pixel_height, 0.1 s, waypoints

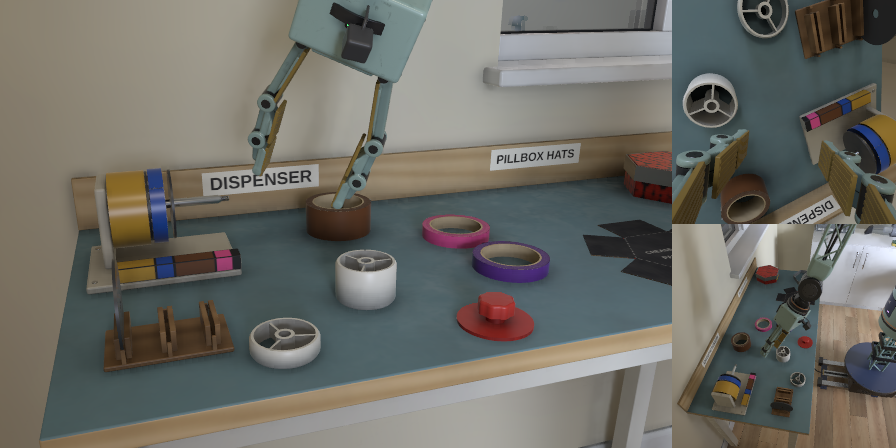R -38 194 730, -32 89 34, -92 -37 11, 89. Camera 350, 0 34 94, 100 0 0

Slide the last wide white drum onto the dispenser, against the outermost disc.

R346182150525471478500
